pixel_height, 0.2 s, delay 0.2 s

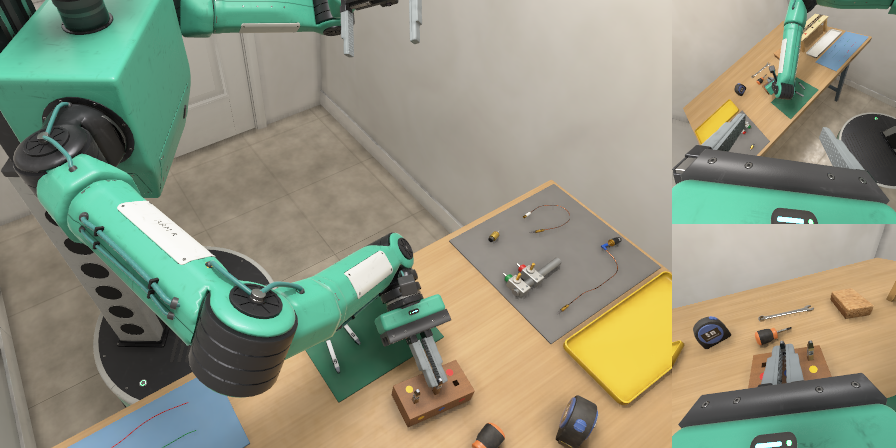R 154 771 334, 35 38 -86, -92 -1 -38, 7. L 72 442 776, 2 65 -76, -87 39 31, 110. Camera 842, -1 76 65, 100 1 0

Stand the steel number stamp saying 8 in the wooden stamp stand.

R434378064500500500493 L380041400500500500500
